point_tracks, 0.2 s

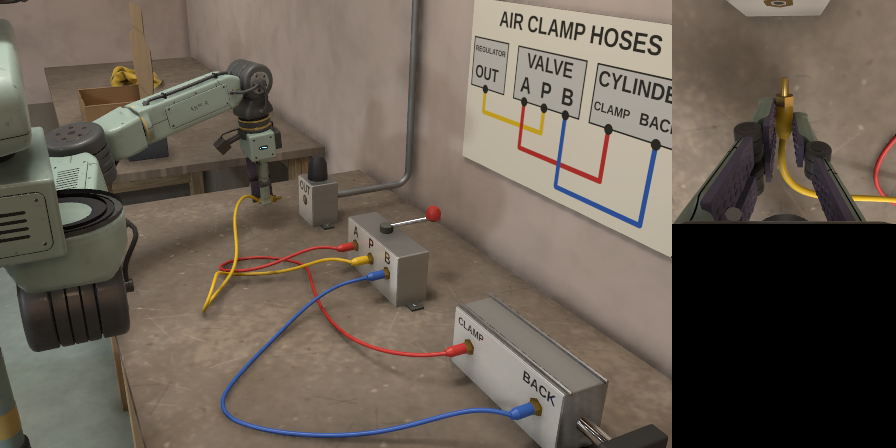R -151 -61 1380, 6 87 48, 41 42 -81, 13. Base. Camera 579, 0 -92 -40
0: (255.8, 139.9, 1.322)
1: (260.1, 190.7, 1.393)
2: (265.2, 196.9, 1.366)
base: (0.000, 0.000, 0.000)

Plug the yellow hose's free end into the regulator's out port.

0: (268.7, 143.2, 1.347)
1: (273.0, 195.5, 1.408)
2: (276.2, 198.8, 1.392)
